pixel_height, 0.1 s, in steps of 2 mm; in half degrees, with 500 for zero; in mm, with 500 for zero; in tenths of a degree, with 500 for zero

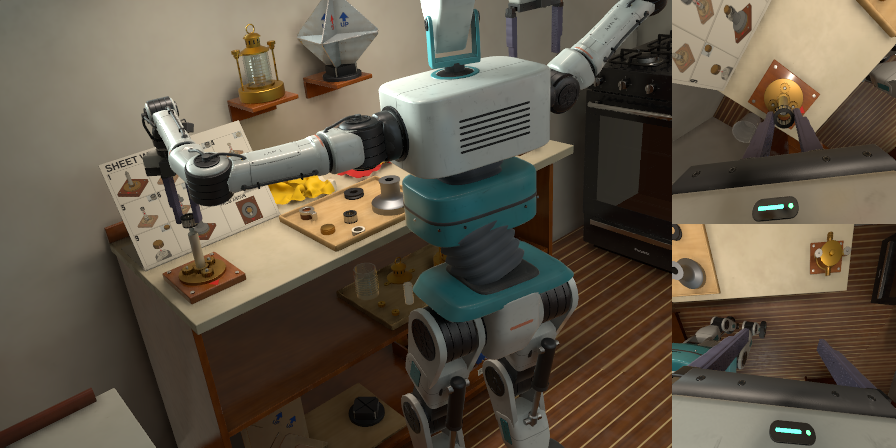R 472 431 1769, 0 100 0, 91 0 41, 128. L -437 623 1417, 0 100 0, 98 0 -17, 36. Base. Camera 1648, -6 44 90, 99 13 0

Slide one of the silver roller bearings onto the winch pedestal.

R534052609 L188219509500500500466 B500500500
